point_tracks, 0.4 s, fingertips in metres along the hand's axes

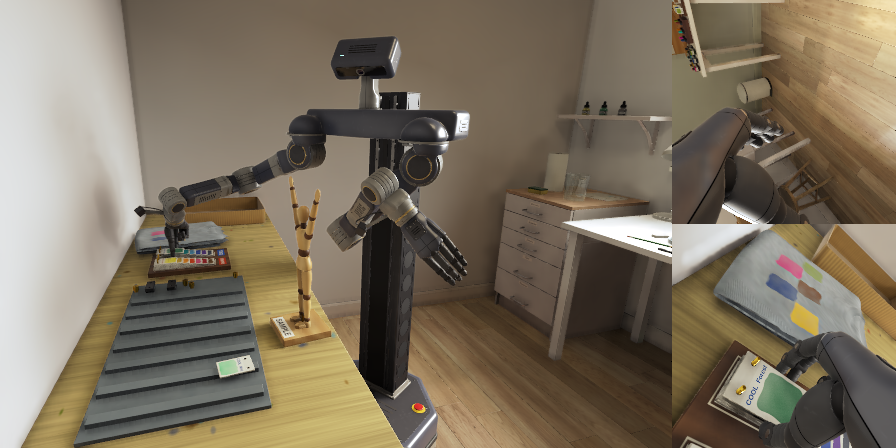R -579 92 1445, -5 96 29, -32 -29 90, 51, tips 15 14 125, 24 80 126, 6 80 125, -10 41 61, -21 40 55. L 251 94 960, 66 54 52, -21 -53 82, 96, tips 15 12 123, 21 -106 124, 4 -106 125, -13 -107 122, -28 -104 102. Base. Camera 533, 1 -96 -27
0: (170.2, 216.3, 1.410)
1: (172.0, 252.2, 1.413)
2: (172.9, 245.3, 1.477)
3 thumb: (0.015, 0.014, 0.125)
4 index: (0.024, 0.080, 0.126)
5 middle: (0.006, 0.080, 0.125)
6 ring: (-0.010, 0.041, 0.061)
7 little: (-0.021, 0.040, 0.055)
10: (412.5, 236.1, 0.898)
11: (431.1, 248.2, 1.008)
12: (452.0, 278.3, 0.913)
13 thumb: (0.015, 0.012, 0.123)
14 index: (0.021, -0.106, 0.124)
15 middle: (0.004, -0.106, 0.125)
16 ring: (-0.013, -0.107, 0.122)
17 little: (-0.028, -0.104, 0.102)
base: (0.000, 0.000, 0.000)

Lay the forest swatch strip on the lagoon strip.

0: (170.3, 217.4, 1.411)
1: (172.1, 253.2, 1.414)
2: (172.9, 246.4, 1.477)
10: (412.6, 236.1, 0.898)
11: (431.2, 248.1, 1.008)
12: (452.0, 278.3, 0.913)
